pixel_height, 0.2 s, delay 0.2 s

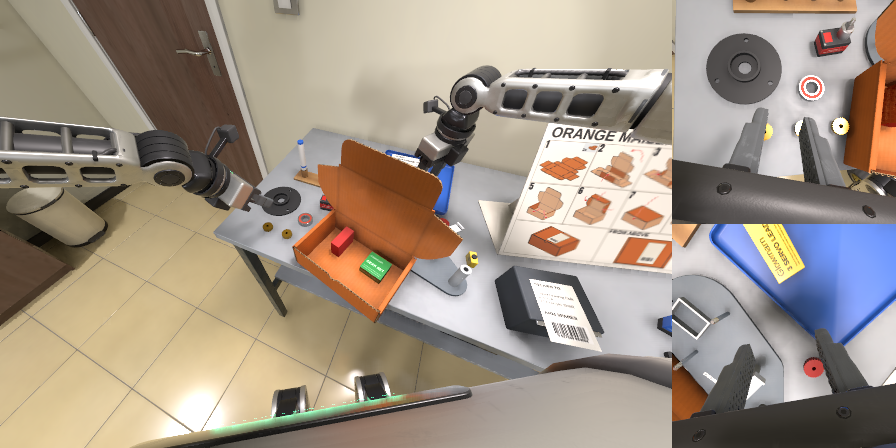R 224 364 439, -6 99 12, 84 -2 54, 56. L -170 362 361, 34 82 46, 78 3 -62, 30. Base. Head -8 52. Camera 492, 0 78 62, 100 0 0

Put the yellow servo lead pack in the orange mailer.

R401168087499480502500 L260197130500500500500 B500500500
